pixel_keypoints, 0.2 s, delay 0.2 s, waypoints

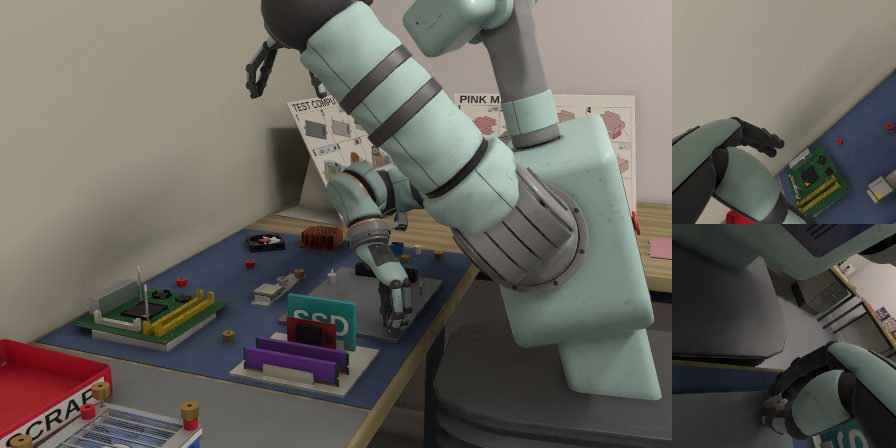R 80 142 1059, 0 97 22, 38 21 -90, 11, tips 13 28 105, 20 52 105, 5 51 106. L -69 -194 1066, 1 96 27, 96 7 -28, 81, tips 13 10 103, 18 -89 104, 3 -90 105. Base. Camera 449, 0 -96 -27

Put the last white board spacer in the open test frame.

R555524498547636505561652494t500493499i500506500m500507499 L450173500485302500420300500 B501500500
